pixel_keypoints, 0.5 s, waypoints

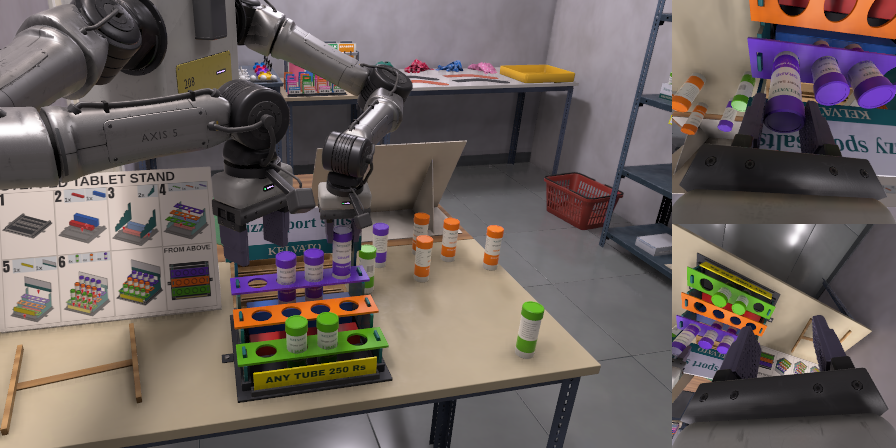R -105 26 731, -2 91 42, -63 32 -71, 60. L 12 17 1094, -4 82 57, -99 4 -14, 40. Base. Camera 695, 2 -91 -42

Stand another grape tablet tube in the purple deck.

R416398500 L507468520486544518523541519 B500500500
